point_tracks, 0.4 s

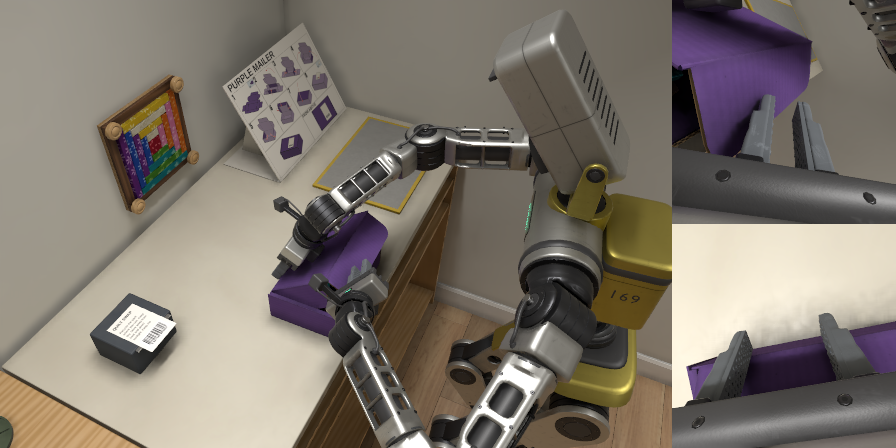R -112 86 1256, -43 50 75, 41 -63 66, 60. L 50 91 1131, 12 -45 88, 76 -53 -38, 17. Base. Camera 1010, 0 -72 -69
0: (305.4, 235.3, 1.166)
1: (275.6, 274.0, 1.230)
2: (292.6, 249.8, 1.282)
10: (355.1, 303.3, 1.025)
11: (367.6, 263.7, 1.124)
12: (353.0, 273.1, 1.138)
base: (0.000, 0.000, 0.000)

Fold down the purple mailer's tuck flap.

0: (305.3, 235.4, 1.166)
1: (275.4, 274.1, 1.230)
2: (292.5, 249.9, 1.282)
10: (352.8, 318.1, 1.058)
11: (361.8, 273.7, 1.152)
12: (344.1, 278.0, 1.160)
